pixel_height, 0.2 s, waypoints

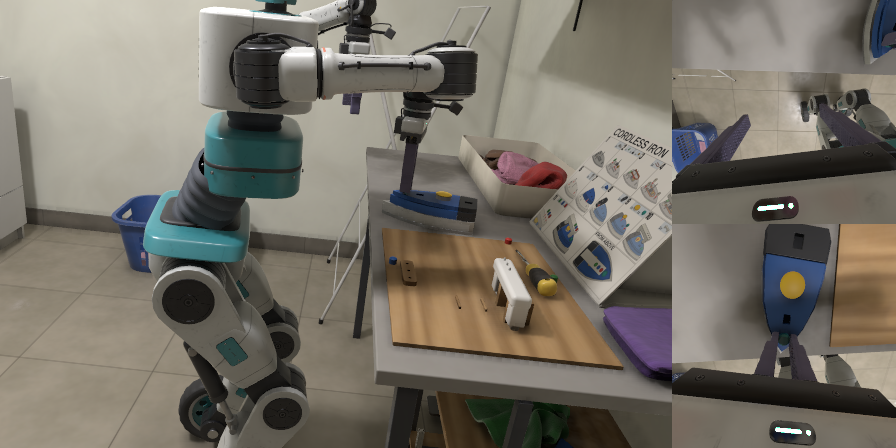R 204 373 1260, 0 100 0, -25 0 -97, 20. L 64 239 1529, 0 100 0, 13 0 -99, 128. Base. Camera 451, 4 36 93, 100 -10 0

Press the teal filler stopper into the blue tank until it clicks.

R404190065500501500480 L350104212 B500500500
